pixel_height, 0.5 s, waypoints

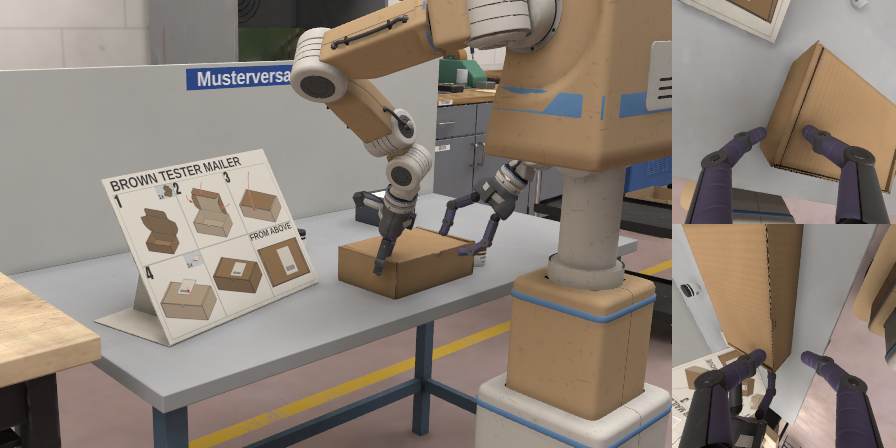R 242 436 1573, -60 79 14, 57 55 -61, 40, tips 0 -29 146, 0 27 146. L 102 473 1552, -14 88 46, 33 -40 86, 40, tips 0 29 145, 0 -28 147. Base. Camera 548, 0 25 97, 100 -2 0

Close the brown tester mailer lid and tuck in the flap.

R456233116500500500491t500505500i500496500 L383246100499500500498t500499501i500500500 B500500500
